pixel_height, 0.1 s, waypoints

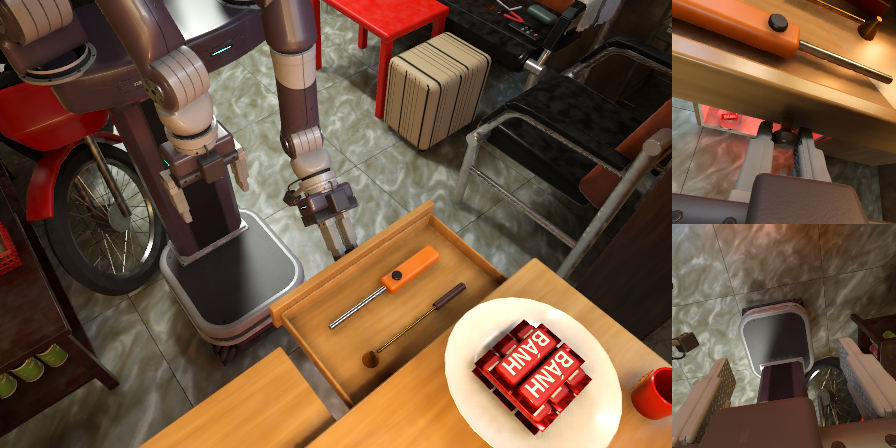R -199 572 496, 0 100 0, -79 0 -62, 94. L 18 711 478, 36 63 -69, -77 -22 -60, 21. Camera 711, 0 79 61, 100 0 0

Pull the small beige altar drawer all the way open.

R212195139500500500500 L338246000501500501479
